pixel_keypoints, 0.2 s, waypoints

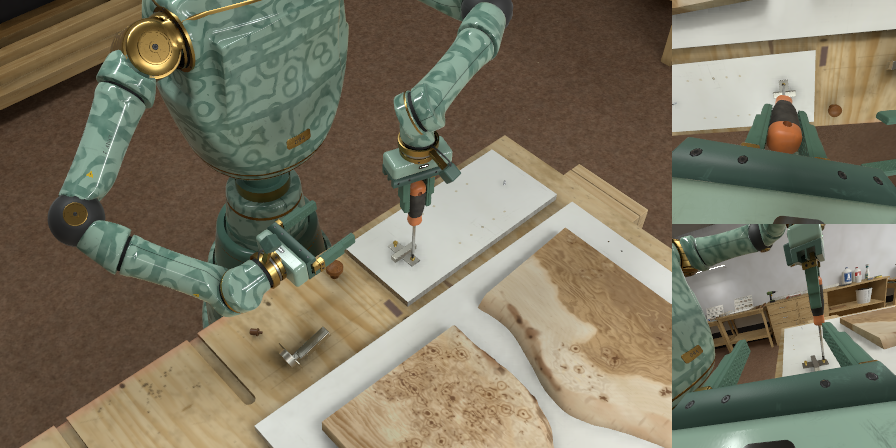R -13 0 1646, 76 -55 35, 65 55 -53, 96. L 142 -41 1654, 3 68 73, -93 30 -24, 31. Base. Camera 2274, -1 -68 -74

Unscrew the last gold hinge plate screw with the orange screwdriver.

R440556500 L581393502571476499586458504 B500500500
